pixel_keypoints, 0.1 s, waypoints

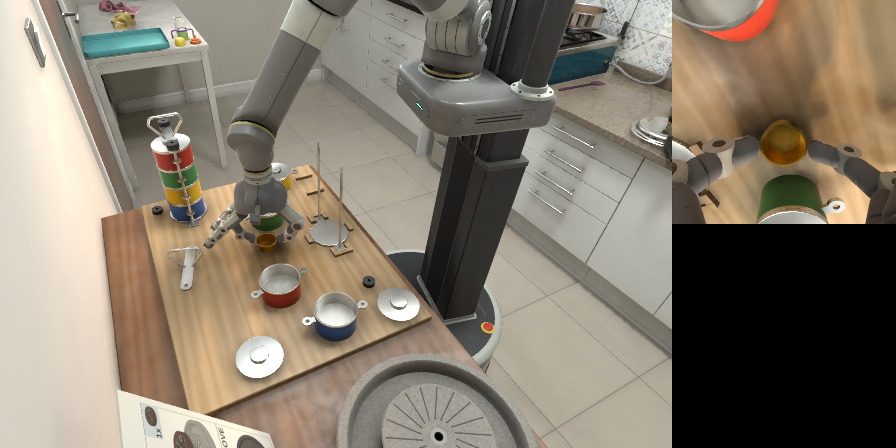R -163 38 987, -1 77 64, -100 -3 2, 48, tips 0 -37 160, 30 124 157, 0 34 161, -30 125 157. Base. Camera 701, 1 -77 -64

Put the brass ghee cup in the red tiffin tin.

R425461500442523500416522500t500501498i500499501m500496499r500500500 B500500500
